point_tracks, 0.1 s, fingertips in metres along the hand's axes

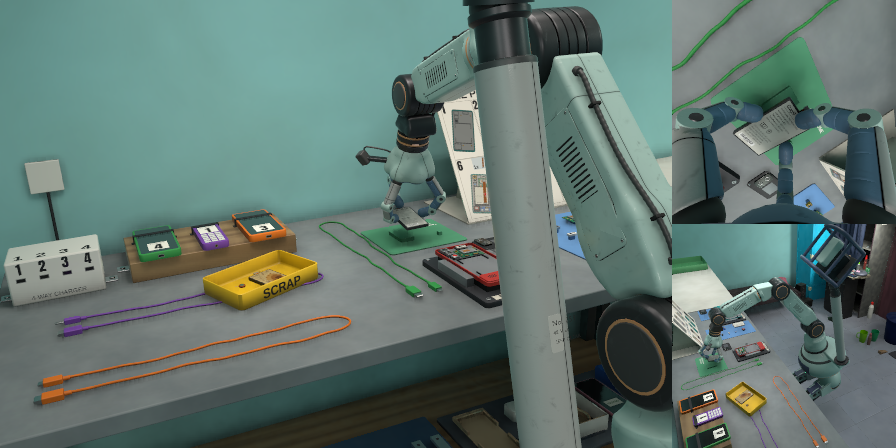R 135 -19 1253, -4 84 55, 63 -40 67, 44, tips 0 -34 134, 19 11 129, -28 19 134. Base. Camera 440, -6 -95 -32
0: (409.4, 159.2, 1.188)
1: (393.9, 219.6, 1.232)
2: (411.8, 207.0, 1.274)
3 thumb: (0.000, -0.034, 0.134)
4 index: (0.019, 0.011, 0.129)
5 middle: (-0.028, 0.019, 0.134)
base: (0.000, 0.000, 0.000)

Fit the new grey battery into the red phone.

0: (422.1, 158.7, 1.147)
1: (403.3, 214.8, 1.211)
2: (417.4, 203.7, 1.240)
3 thumb: (0.000, -0.026, 0.130)
5 middle: (-0.022, 0.009, 0.129)
